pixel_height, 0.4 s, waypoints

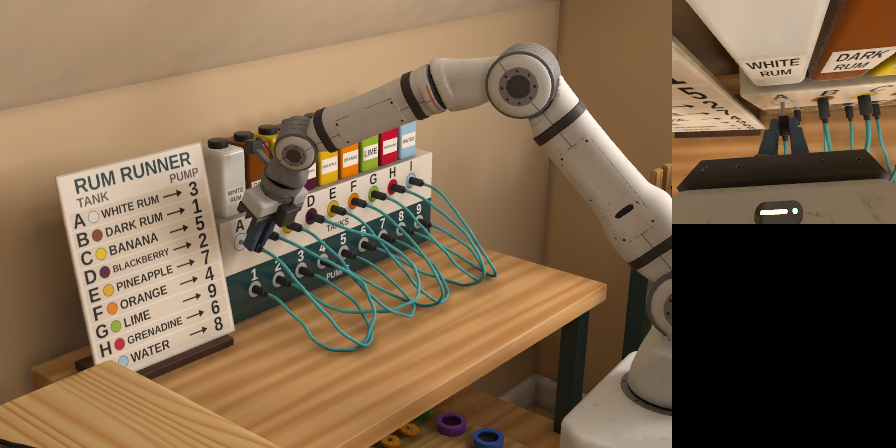R -143 632 1657, -36 87 33, 67 0 74, 14. Base. Camera 799, 0 34 94, 100 1 0

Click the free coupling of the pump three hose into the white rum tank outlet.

R245237167501501500486
